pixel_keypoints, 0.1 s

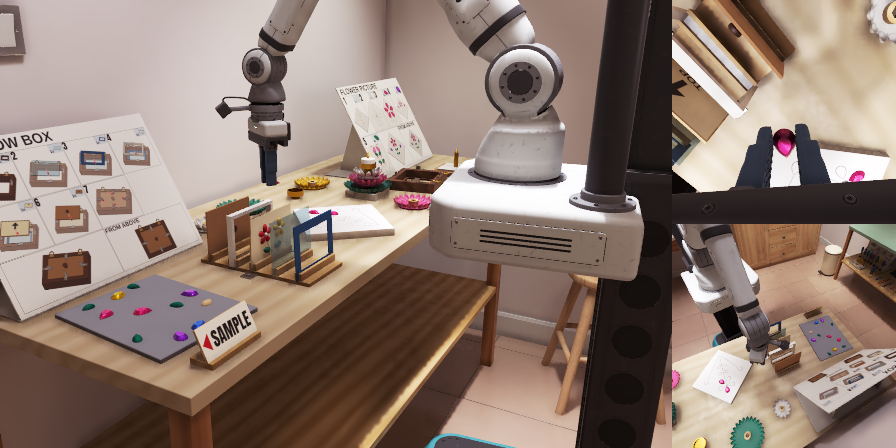R -138 -94 1271, 0 96 30, -43 -27 86, 19. Base. Camera 1200, 0 -95 -31

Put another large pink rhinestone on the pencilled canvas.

R447339537453426539446421534 B500500500
